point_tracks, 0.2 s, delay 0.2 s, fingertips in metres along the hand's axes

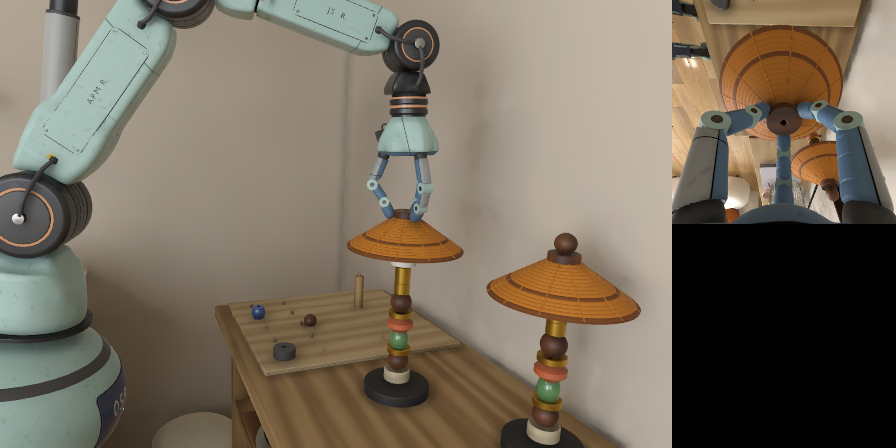R 115 -22 831, 1 98 18, 99 2 -13, 36, tips 0 -26 146, 23 13 146, -23 13 146. Base. Camera 1265, 3 -98 -19
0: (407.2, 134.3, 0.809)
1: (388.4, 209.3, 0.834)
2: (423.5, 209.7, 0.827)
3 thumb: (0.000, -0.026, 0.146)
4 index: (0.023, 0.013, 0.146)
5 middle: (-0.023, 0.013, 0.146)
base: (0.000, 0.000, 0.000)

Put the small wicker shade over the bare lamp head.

0: (406.1, 148.9, 0.813)
1: (392.1, 223.1, 0.838)
2: (417.7, 223.5, 0.832)
3 thumb: (0.000, -0.018, 0.143)
4 index: (0.009, 0.005, 0.140)
5 middle: (-0.010, 0.006, 0.141)
